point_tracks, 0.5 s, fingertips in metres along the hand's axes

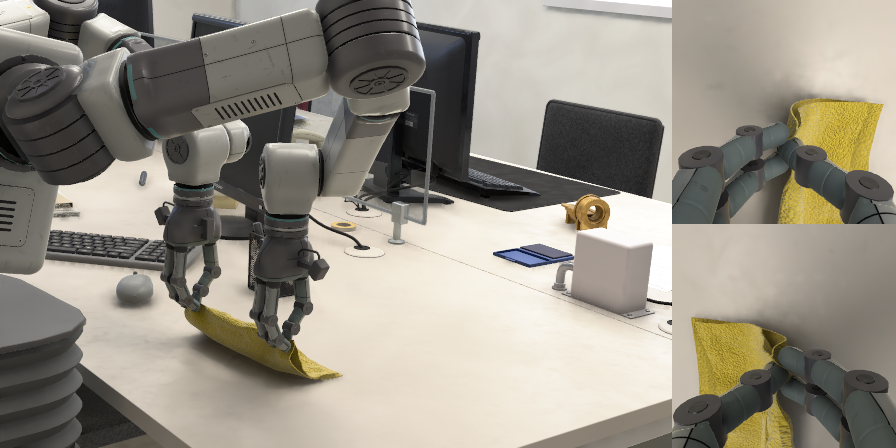R -75 157 1551, -5 97 24, -72 14 -69, 0, tips 0 -6 146, 12 4 147, -12 4 147. L -217 113 1693, -4 97 24, 72 -14 68, 0, tips 0 5 146, 12 -5 147, -12 -3 147. Camera 603, 5 -97 -24
0: (284.3, 253.3, 1.522)
1: (286.6, 335.2, 1.558)
2: (275.7, 338.2, 1.544)
3 thumb: (0.000, -0.006, 0.146)
4 index: (0.012, 0.004, 0.147)
5 middle: (-0.012, 0.004, 0.147)
10: (192.3, 220.9, 1.664)
11: (196.5, 296.8, 1.700)
12: (185.9, 299.2, 1.686)
13 thumb: (0.000, 0.005, 0.146)
14 index: (0.012, -0.005, 0.147)
15 middle: (-0.012, -0.003, 0.147)

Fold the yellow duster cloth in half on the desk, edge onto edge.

0: (256.6, 281.3, 1.496)
1: (259.4, 364.0, 1.532)
2: (248.1, 367.3, 1.519)
3 thumb: (0.000, 0.022, 0.128)
4 index: (0.012, -0.018, 0.134)
5 middle: (-0.012, -0.019, 0.134)
10: (165.3, 246.5, 1.638)
11: (170.1, 323.0, 1.674)
12: (159.0, 325.7, 1.660)
13 thumb: (0.000, -0.024, 0.127)
14 index: (0.012, 0.017, 0.134)
15 middle: (-0.012, 0.019, 0.134)
